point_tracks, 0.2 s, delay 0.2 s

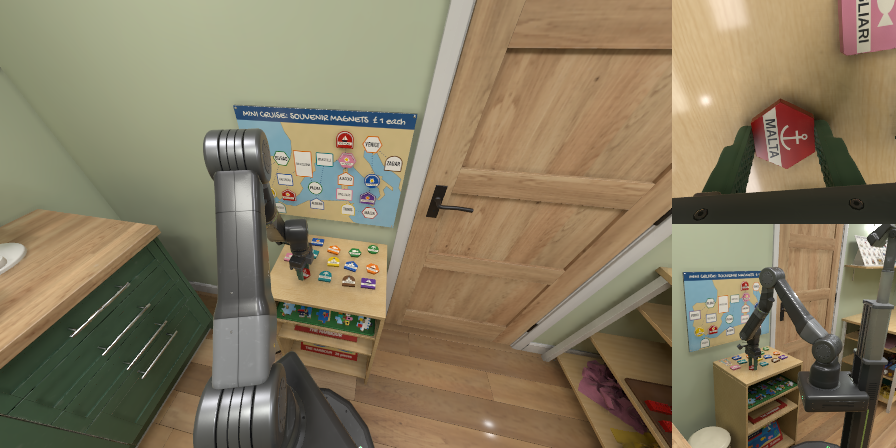R -130 193 901, 0 77 64, 29 -61 73, 46. Base. Head -40 40. Camera 742, 0 -77 -64
0: (299.7, 250.6, 0.824)
1: (299.4, 277.5, 0.877)
2: (305.9, 264.9, 0.925)
base: (0.000, 0.000, 0.000)
head: (-0.699, 0.694)

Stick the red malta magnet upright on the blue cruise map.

0: (306.6, 245.7, 0.790)
1: (308.0, 267.0, 0.873)
2: (312.6, 254.6, 0.904)
